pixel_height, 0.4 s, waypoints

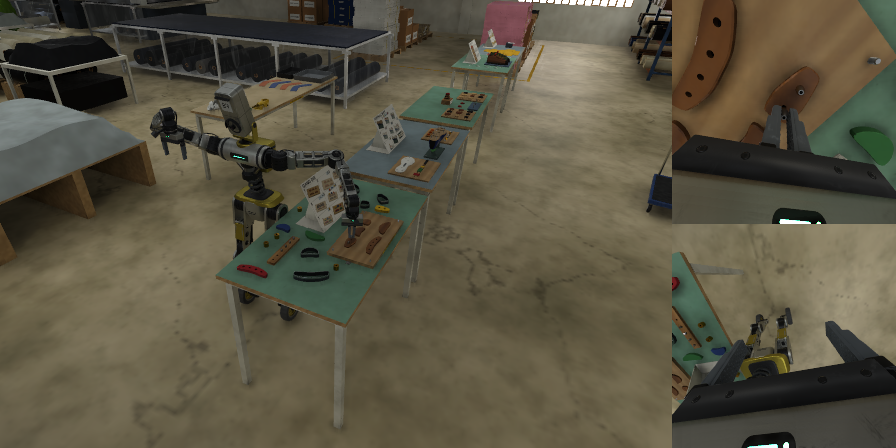R -802 862 1959, 0 100 0, -89 0 45, 110. L 97 1254 1824, 0 100 0, -100 0 3, 10. Base. Camera 1313, 1 54 84, 100 -1 0

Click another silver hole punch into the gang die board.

R175154450 L350237041500500500490 B500500500
